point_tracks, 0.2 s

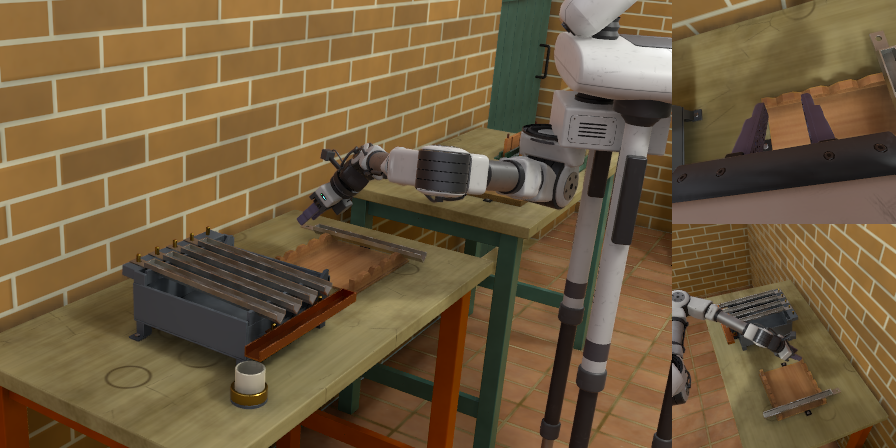R -64 -17 2013, -62 54 57, 53 -25 81, 40. Base. Camera 792, 6 -94 -33
0: (339.6, 187.0, 1.944)
1: (300.6, 218.8, 1.988)
2: (314.8, 212.5, 2.037)
base: (0.000, 0.000, 0.000)

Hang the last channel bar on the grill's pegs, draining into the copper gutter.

0: (350.5, 187.4, 1.993)
1: (312.3, 218.5, 2.037)
2: (325.9, 212.4, 2.086)
